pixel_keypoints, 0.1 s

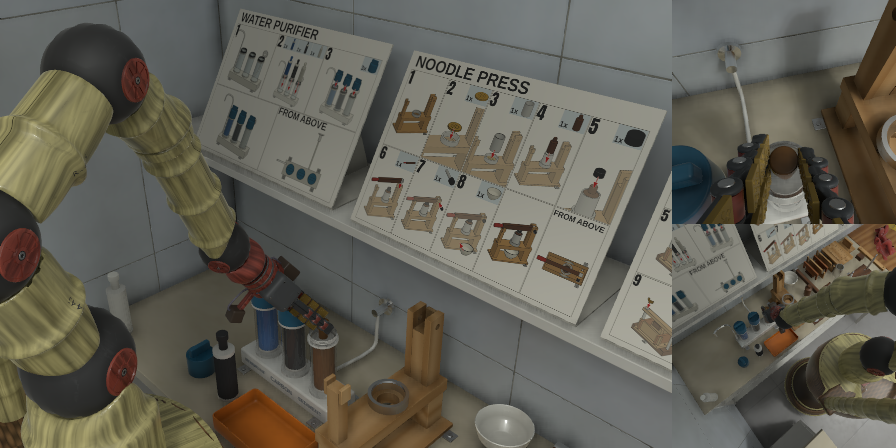R -31 179 1299, 53 52 67, 55 39 -74, 23. Camera 992, -1 -88 -48

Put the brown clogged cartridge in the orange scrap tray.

R445597500479638494484646507
